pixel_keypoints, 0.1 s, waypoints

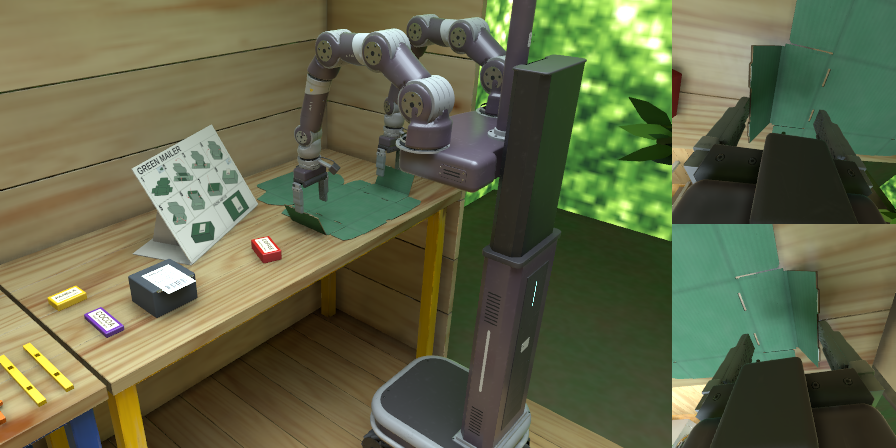R 188 -191 2058, -5 91 41, 68 -27 68, 94. L -75 -66 1803, 2 87 49, 68 -37 64, 94. Base. Camera 826, 1 -90 -45

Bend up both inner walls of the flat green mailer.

R552371495538425493559416494 L477412508492455508467475509 B500500500
